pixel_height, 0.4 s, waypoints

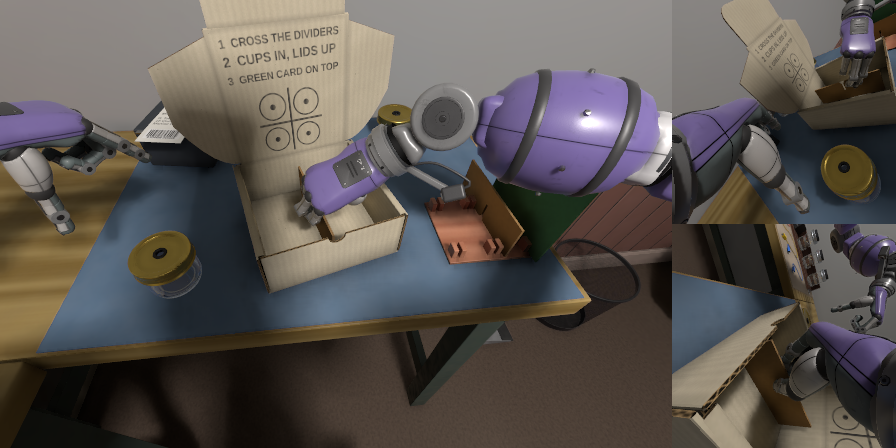R -26 338 328, -33 85 42, -84 -6 -53, 2, tips 16 38 124, 24 55 125, 6 53 125, -10 43 56. L -277 244 276, 4 98 21, -50 21 -84, 72, tips 15 12 123, 16 -105 124, 6 -43 75, -10 -40 66. Base. Camera 396, 0 75 67, 100 0 0

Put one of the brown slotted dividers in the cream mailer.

R319210057500500500502t500500500i500501500m500502500r500500500 L104186153500500500499t500500500i500500500m500500500r500500500
